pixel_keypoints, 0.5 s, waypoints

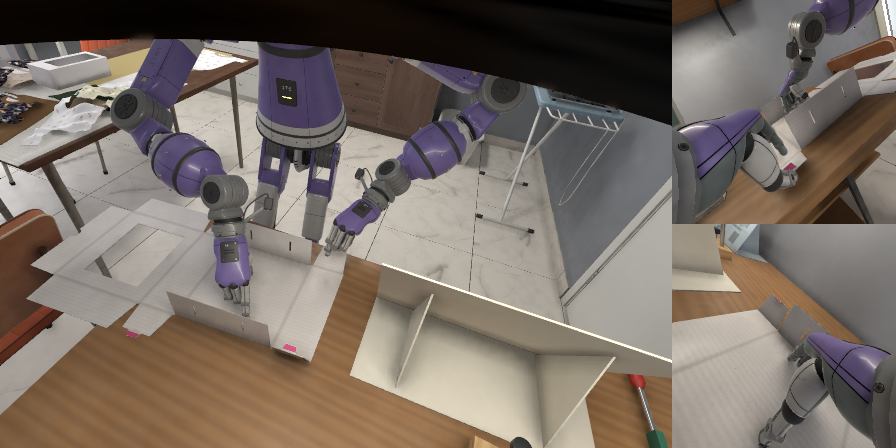R -188 150 709, 0 74 68, 13 67 -73, 74, tips 16 -14 122, 15 107 123, 6 43 75, -10 40 66. L -6 59 799, -40 81 44, 51 -20 84, 15, tips 16 -25 124, 15 -68 125, 6 -43 74, -10 -40 66. Base. Camera 607, 10 -75 -66

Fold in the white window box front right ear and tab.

R399554520411587508409633525t491508501i500505498m500500500r500500500 L506496396491557416486565422t498496499i500500500m500500500r500500500 B500500500
